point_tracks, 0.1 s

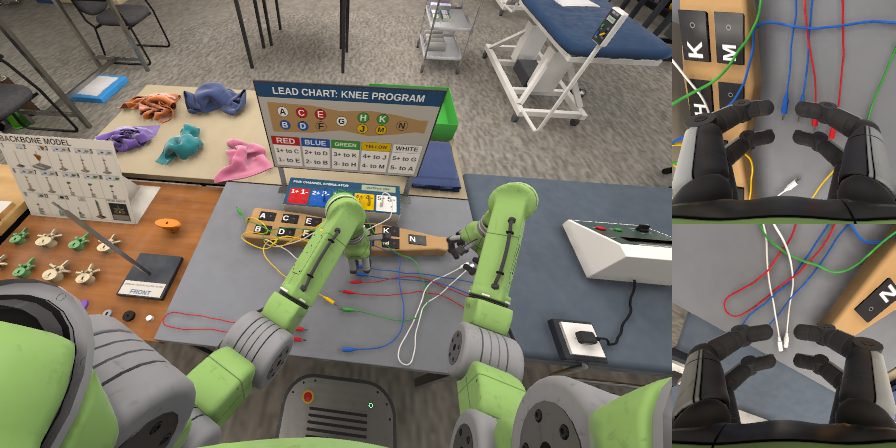R 360 101 751, 0 58 82, -52 -70 49, 20, tips 19 -18 131, 18 18 130, -18 18 130, -18 -17 130. L 81 100 796, 25 49 84, -6 87 -49, 20, tips 18 18 130, 18 -18 131, -18 -18 130, -18 18 130. Base. Camera 1544, 0 -58 -82
0: (482.8, 236.0, 0.653)
1: (469.0, 264.5, 0.742)
2: (458.2, 253.7, 0.761)
3: (0.019, -0.018, 0.131)
4: (0.018, 0.018, 0.130)
5: (-0.018, 0.018, 0.130)
6: (-0.018, -0.017, 0.130)
10: (354.7, 239.0, 0.695)
11: (362.2, 263.0, 0.786)
12: (362.3, 250.4, 0.805)
13: (0.018, 0.018, 0.130)
14: (0.018, -0.018, 0.131)
15: (-0.018, -0.018, 0.130)
16: (-0.018, 0.018, 0.130)
base: (0.000, 0.000, 0.000)

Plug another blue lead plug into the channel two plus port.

0: (483.0, 236.1, 0.654)
1: (469.1, 264.5, 0.742)
2: (458.4, 253.8, 0.761)
4: (0.018, 0.017, 0.130)
10: (375.0, 246.5, 0.703)
11: (371.6, 272.5, 0.791)
12: (372.9, 260.4, 0.813)
